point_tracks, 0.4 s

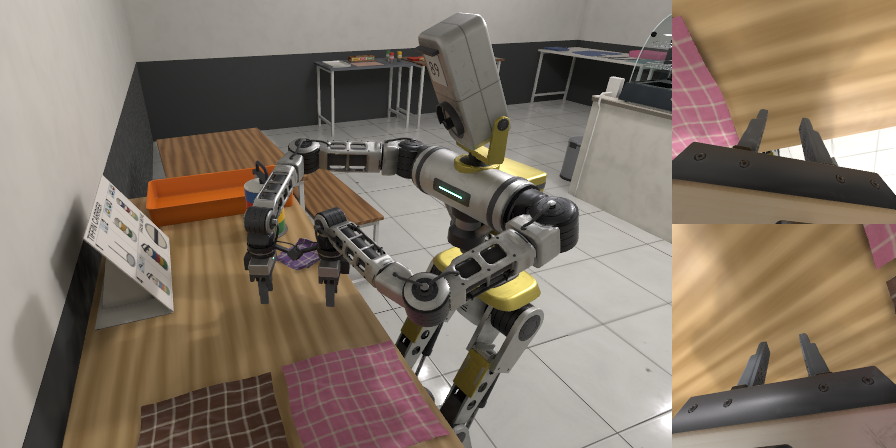R -177 175 1090, 0 88 47, -5 47 -88, 42. L -11 180 1084, 1 88 47, 13 -47 87, 45. Base. Camera 760, 0 -88 -48
0: (261.7, 251.8, 1.033)
1: (267.9, 284.5, 1.117)
2: (263.3, 299.5, 1.062)
10: (330.2, 254.0, 1.027)
11: (332.5, 286.4, 1.112)
12: (329.1, 302.2, 1.056)
base: (0.000, 0.000, 0.000)

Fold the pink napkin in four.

0: (261.9, 251.3, 1.035)
1: (268.0, 284.0, 1.119)
2: (263.4, 299.0, 1.064)
10: (329.8, 253.7, 1.028)
11: (332.2, 286.2, 1.113)
12: (328.7, 301.9, 1.057)
base: (0.000, 0.000, 0.076)
